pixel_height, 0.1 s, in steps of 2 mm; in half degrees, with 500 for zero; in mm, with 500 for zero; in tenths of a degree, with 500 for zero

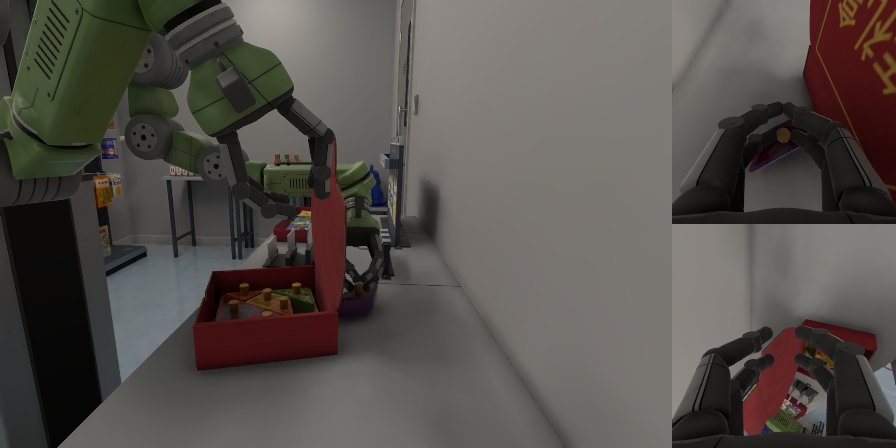R -39 54 384, 44 85 29, -85 50 -17, 24, tips 18 -20 146, 18 20 147, -18 20 147, -18 -20 146. L 44 254 635, 0 65 -76, -100 1 0, 0, tips 18 5 147, 18 -8 147, -18 -15 147, -18 15 147. Base. Camera 1083, 0 23 97, 100 -1 0

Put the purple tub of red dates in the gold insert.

R298191515500500500501t500500500i500500499m500500501r500500500 L368269423500482500501t500496499i500507497m500504498r500496498 B500500500
